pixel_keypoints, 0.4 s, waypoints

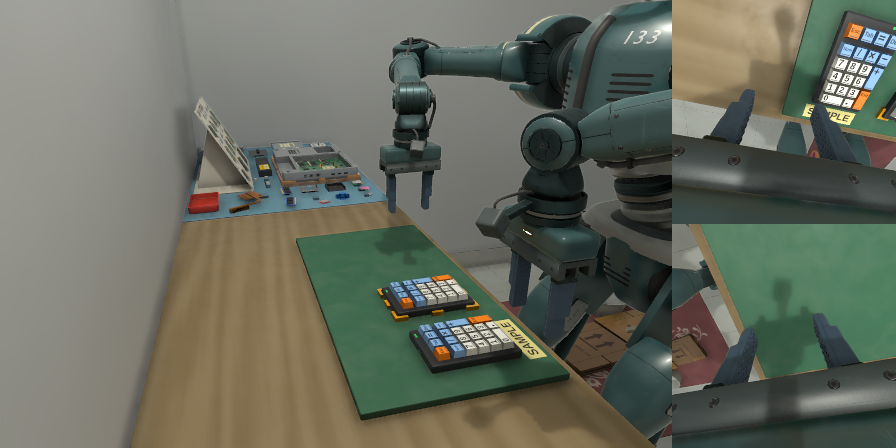R 147 -40 939, 3 93 37, -98 11 -19, 60. L 242 106 563, 3 93 37, -22 -35 91, 60. Base. Camera 447, -3 -93 -37

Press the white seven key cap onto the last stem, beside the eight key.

done
